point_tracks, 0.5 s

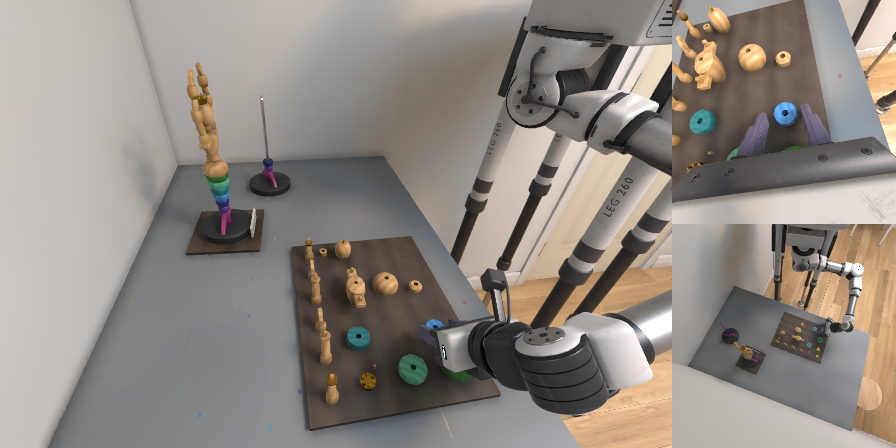R 174 175 536, -21 14 97, 97 -13 23, 46. Base. Camera 495, 3 -80 -60
0: (487.2, 344.3, 0.420)
1: (421.3, 332.2, 0.528)
2: (456.5, 324.1, 0.543)
base: (0.000, 0.000, 0.000)

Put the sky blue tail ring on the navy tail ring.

0: (478.7, 341.2, 0.436)
1: (421.7, 329.0, 0.547)
2: (445.6, 323.6, 0.557)
